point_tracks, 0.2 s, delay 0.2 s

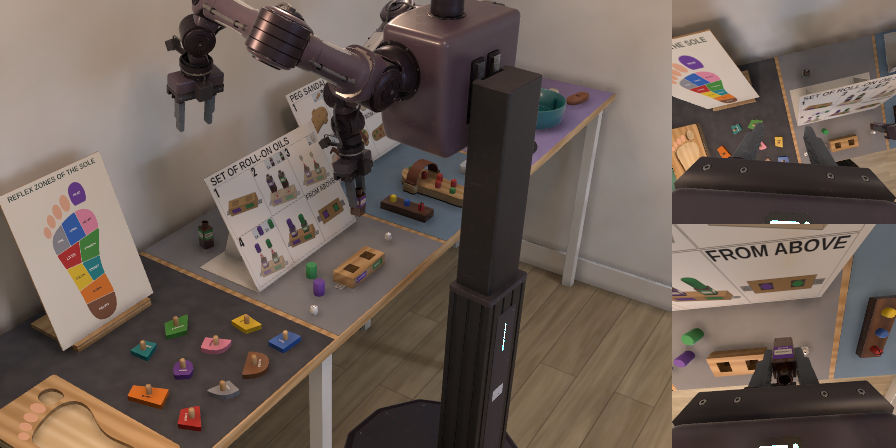R 55 -63 2236, 12 90 42, 57 -41 71, 29. L -306 -222 1874, -13 75 64, 80 -30 52, 57. Base. Camera 1196, 0 -86 -50
0: (350.9, 155.1, 2.185)
1: (350.9, 202.3, 2.218)
2: (361.5, 194.8, 2.253)
10: (195.0, 71.9, 1.797)
11: (208.9, 115.8, 1.895)
12: (177.4, 124.4, 1.854)
base: (0.000, 0.000, 0.000)

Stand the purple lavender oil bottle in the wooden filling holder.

0: (351.9, 146.5, 2.102)
1: (350.2, 193.7, 2.144)
2: (357.8, 192.5, 2.149)
10: (203.5, 94.1, 1.779)
11: (211.9, 131.3, 1.885)
12: (183.8, 137.9, 1.855)
base: (0.000, 0.000, -0.001)
